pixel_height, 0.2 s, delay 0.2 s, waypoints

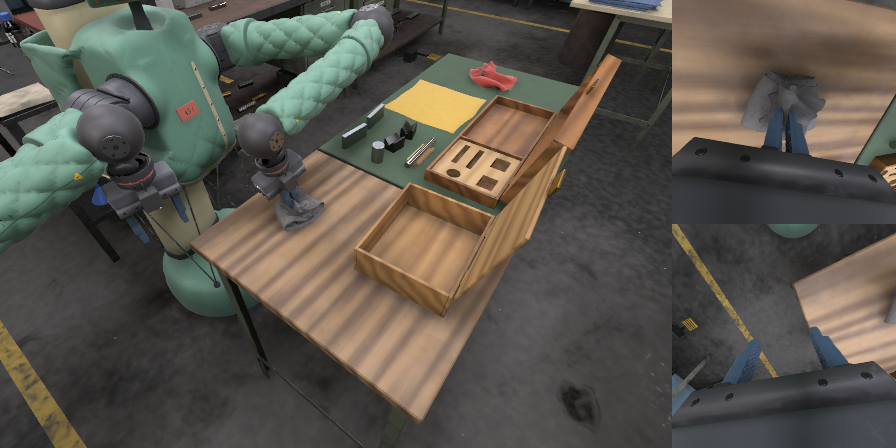R -346 504 468, 1 100 1, 76 -1 65, 70. L -116 586 623, 17 97 15, 71 -23 66, 6. Base. Camera 635, -1 73 68, 100 1 0

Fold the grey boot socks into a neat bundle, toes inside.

R163224131500501501500 L290202042503505498498 B500499500
